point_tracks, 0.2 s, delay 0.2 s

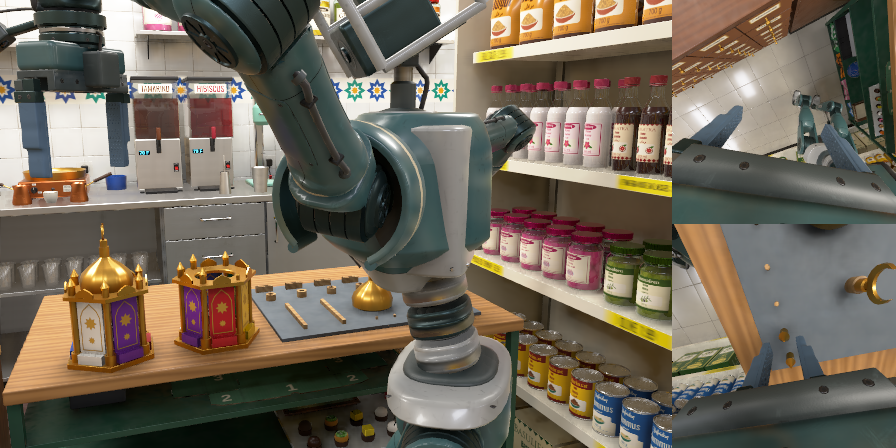R 292 168 1590, 1 98 19, -33 -17 93, 34. L -275 -69 657, 1 98 19, 31 -18 93, 110. Base. Camera 538, -1 -98 -19
0: (447.0, 242.3, 1.568)
1: (451.0, 289.6, 1.565)
2: (440.7, 284.1, 1.615)
10: (72.1, 45.4, 0.635)
11: (120.6, 155.2, 0.718)
12: (35.7, 165.3, 0.597)
base: (0.000, 0.000, 0.000)

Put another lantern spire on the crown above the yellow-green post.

0: (446.3, 248.8, 1.571)
1: (450.4, 296.0, 1.569)
2: (440.2, 290.3, 1.619)
10: (72.2, 45.4, 0.635)
11: (120.6, 155.2, 0.718)
12: (35.8, 165.3, 0.597)
